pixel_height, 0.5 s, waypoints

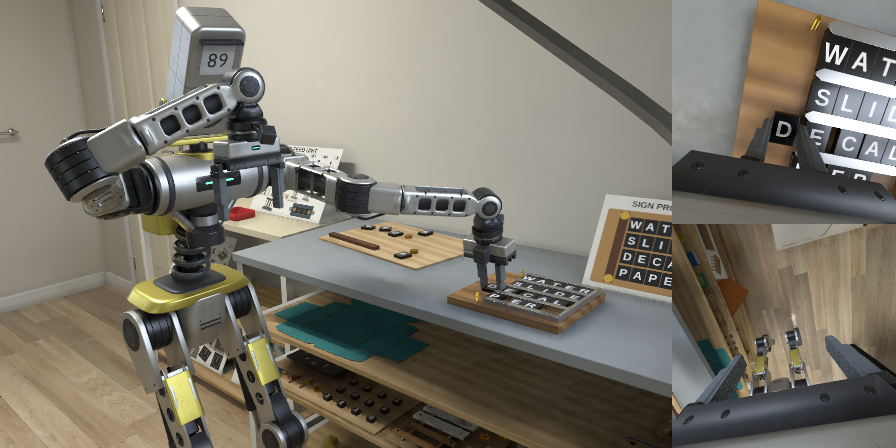R -157 212 998, 0 100 0, -70 0 -71, 110. L 353 482 1291, 15 98 15, 70 0 -71, 33. Base. Camera 519, -1 24 97, 100 4 0

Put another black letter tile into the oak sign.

R251206307 L500286035500500500492 B500500500
